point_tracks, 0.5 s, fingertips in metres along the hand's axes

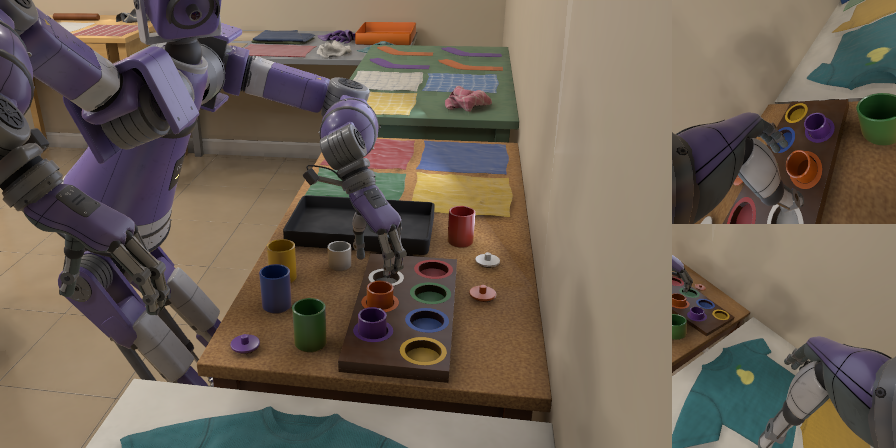R -260 78 817, 3 90 44, 99 5 -16, 96, tips 15 -12 123, 21 106 124, 4 106 125, -13 107 122. L 74 69 1310, 3 90 44, -63 -32 71, 68, tips 15 -6 124, 23 -88 125, 6 -88 126, -10 -40 66. Base. Camera 1541, -2 -90 -44
0: (94.4, 196.0, 0.764)
1: (66.7, 286.5, 0.826)
2: (159.3, 293.2, 0.808)
3 thumb: (0.015, -0.012, 0.123)
4 index: (0.021, 0.106, 0.124)
5 middle: (0.004, 0.106, 0.125)
6 ring: (-0.013, 0.107, 0.122)
10: (374.0, 201.6, 1.258)
11: (359.1, 251.8, 1.341)
12: (390.5, 268.5, 1.279)
13 thumb: (0.015, -0.006, 0.124)
14 index: (0.023, -0.088, 0.125)
15 middle: (0.006, -0.088, 0.126)
16 ring: (-0.010, -0.040, 0.066)
base: (0.000, 0.000, 0.000)

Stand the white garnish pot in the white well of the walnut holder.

0: (94.5, 195.6, 0.765)
1: (66.8, 286.1, 0.827)
2: (159.4, 292.8, 0.808)
10: (351.1, 178.5, 1.341)
11: (338.9, 226.5, 1.427)
12: (365.9, 242.1, 1.362)
13 thumb: (0.015, -0.005, 0.124)
15 middle: (0.006, -0.089, 0.126)
